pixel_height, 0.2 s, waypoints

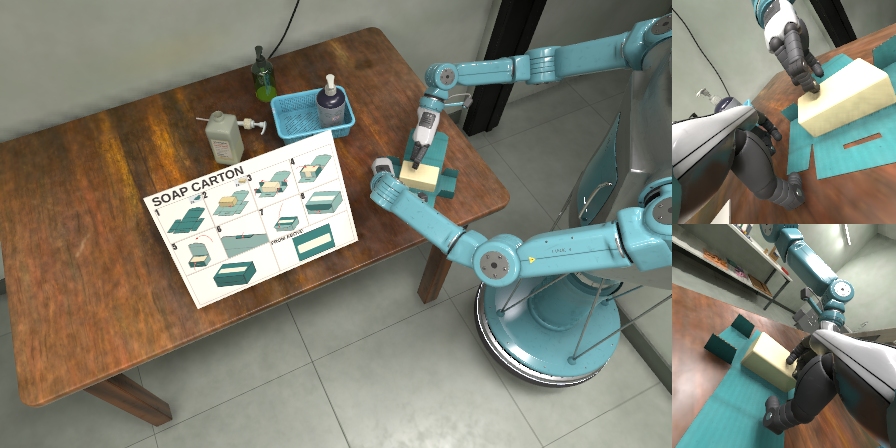R 214 1047 831, -9 98 -18, -39 -21 -90, 37, tips 15 11 113, 15 83 113, 6 44 74. L 110 1074 772, -2 98 21, 10 21 -97, 37, tips 15 -11 112, 15 -83 114, 6 -43 74. Base. Camera 1083, -1 86 52, 100 1 0

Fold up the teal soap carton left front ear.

R419162025502501498499t499500499i500500502m500500500 L380184008500500500499t500499500i500499500m500500501 B500500500
